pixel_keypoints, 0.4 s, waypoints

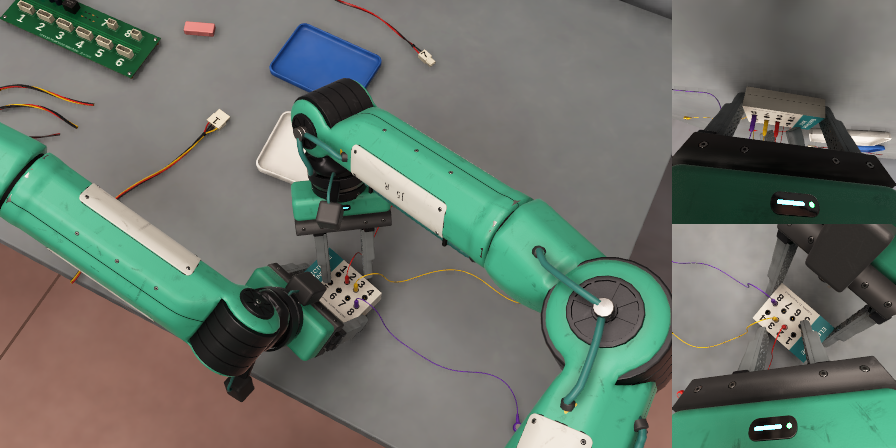R 13 55 978, 8 81 58, -99 11 -2, 40. L -9 92 989, 45 -8 89, -72 -62 31, 89. Camera 956, -3 -42 -91

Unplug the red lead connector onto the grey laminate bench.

R503446502 L443634500464570498520648501
